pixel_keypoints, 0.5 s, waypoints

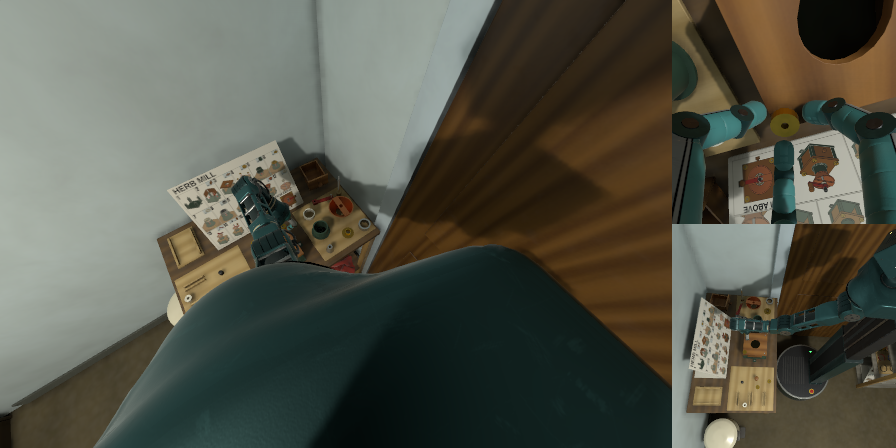R -210 7 882, -3 41 91, -97 -24 8, 35, tips 0 -26 152, 23 13 152, -22 13 152. Base. Camera 1702, 0 -45 -89

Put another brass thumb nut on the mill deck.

R440480499452493514440510485t500500500i500500500m500500500 B500500500
